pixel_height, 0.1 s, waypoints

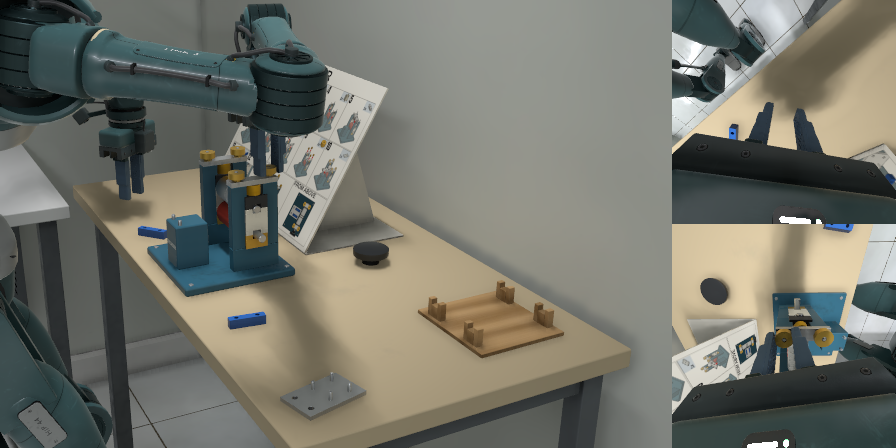R -97 402 1311, 1 100 -1, -76 0 -65, 22. L -365 527 1561, 0 100 0, 38 1 93, 30. Base. Camera 576, 0 35 94, 100 -1 0

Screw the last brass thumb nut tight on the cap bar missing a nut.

R267164175500463500514 L131188049
